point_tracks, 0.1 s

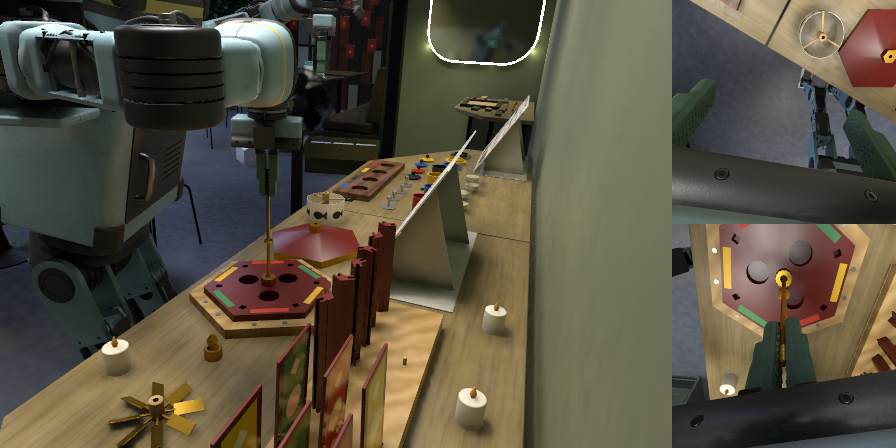R -118 -62 820, -5 93 36, 100 5 0, 5. L -32 -404 1221, -4 93 37, -7 37 -93, 110. Base. Camera 468, 4 -93 -37
0: (266.3, 116.6, 0.777)
1: (259.4, 186.7, 0.820)
2: (274.2, 187.5, 0.820)
10: (324.0, 14.6, 1.177)
11: (319.9, 67.3, 1.161)
12: (324.8, 64.1, 1.282)
base: (0.000, 0.000, 0.000)

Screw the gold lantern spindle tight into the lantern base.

0: (267.2, 116.7, 0.777)
1: (262.6, 186.0, 0.825)
2: (272.2, 188.2, 0.816)
10: (324.1, 14.6, 1.177)
11: (320.0, 67.2, 1.162)
12: (324.9, 64.1, 1.282)
